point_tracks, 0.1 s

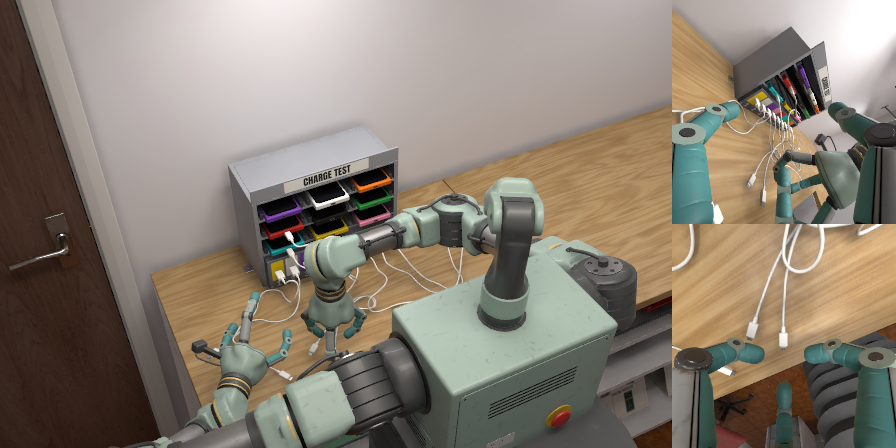R -5 245 1546, 4 75 66, 83 34 -44, 48, tips 0 -31 132, 28 16 133, -27 16 132. L -155 193 1483, 18 -64 74, -3 -76 -65, 110, tips 0 63 147, 54 -31 146, -54 -31 147. Base. Camera 1253, -3 -75 -66
0: (330.1, 301.6, 1.468)
1: (319.0, 334.8, 1.561)
2: (346.2, 348.2, 1.532)
3: (0.000, -0.031, 0.132)
4: (0.028, 0.016, 0.133)
5: (-0.027, 0.016, 0.132)
10: (240.3, 368.2, 1.394)
11: (253.5, 297.7, 1.441)
12: (260.1, 341.9, 1.526)
13: (0.000, 0.063, 0.147)
14: (0.054, -0.031, 0.146)
15: (-0.054, -0.031, 0.147)
base: (0.000, 0.000, 0.000)

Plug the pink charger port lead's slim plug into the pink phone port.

0: (330.2, 312.2, 1.485)
1: (321.0, 345.3, 1.576)
2: (344.2, 356.9, 1.551)
3: (0.000, -0.028, 0.132)
4: (0.024, 0.013, 0.133)
5: (-0.024, 0.013, 0.132)
14: (0.054, -0.031, 0.147)
15: (-0.054, -0.032, 0.147)
